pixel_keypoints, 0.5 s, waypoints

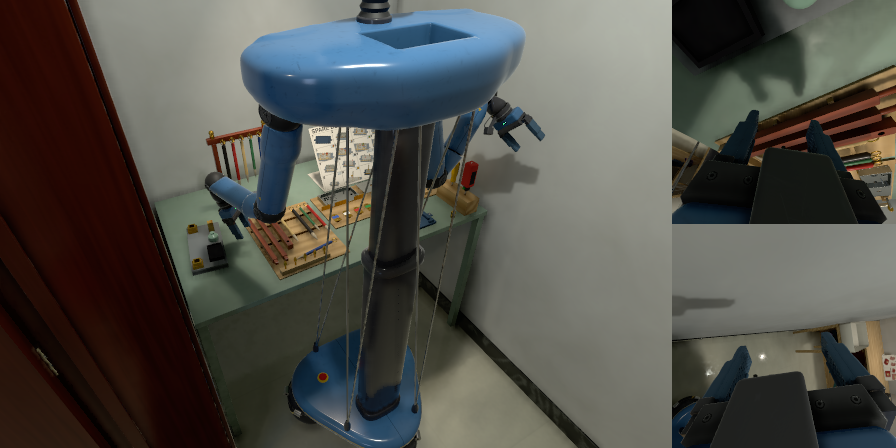R 660 -283 1386, 71 69 15, 37 -18 -91, 94. L -361 23 1560, 30 77 56, 21 -62 75, 65. Base. Camera 1851, -1 -79 -61

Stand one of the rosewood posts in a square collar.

R667338500 L408463511426496497408511508 B500500500
